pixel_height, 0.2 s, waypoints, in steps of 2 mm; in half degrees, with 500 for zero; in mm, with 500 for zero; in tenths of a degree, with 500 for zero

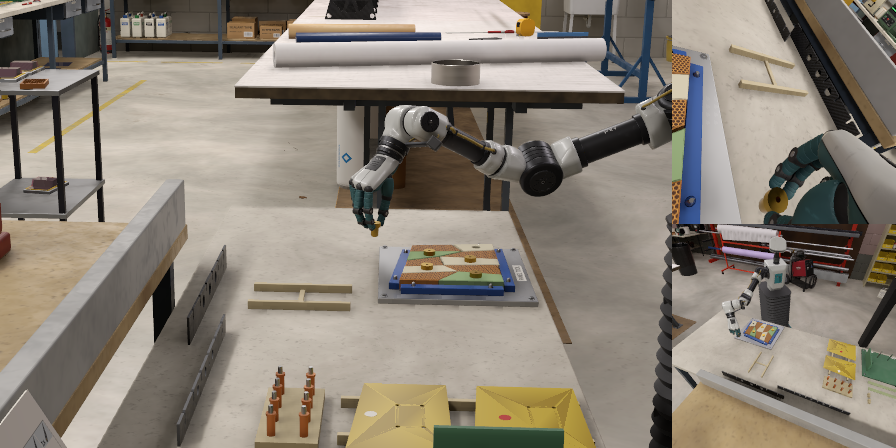R 85 609 2219, 0 100 1, -72 0 -69, 18, tips 15 29 125, 24 63 126, 7 61 126, -10 41 62, -21 39 56. Base. Camera 1473, 0 27 96, 100 -1 0

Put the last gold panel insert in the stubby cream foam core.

R412222432499444499485t501506499i499496499m500499500r500500500l500500500 B500500500
